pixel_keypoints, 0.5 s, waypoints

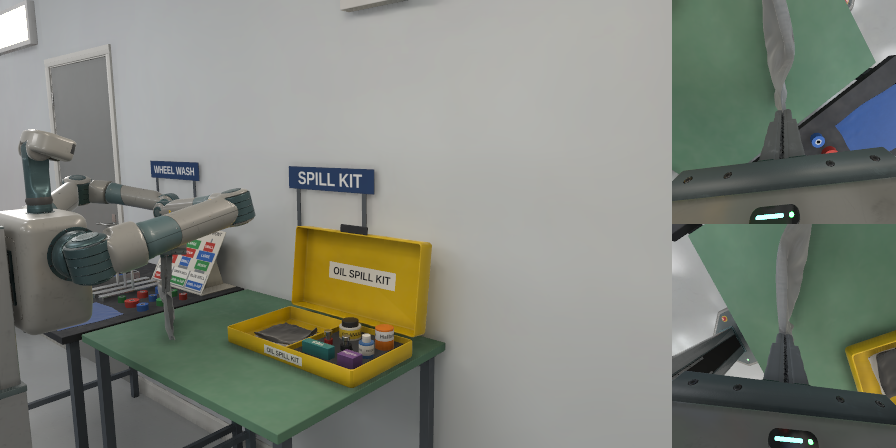R -573 215 1875, -6 99 15, 96 1 29, 2. L -636 178 2098, -6 99 15, -96 -2 -29, 2. Base. Camera 697, -1 -99 -16

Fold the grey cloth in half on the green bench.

R317537505313587509317588505 L341517510338562514341563510 B500500500
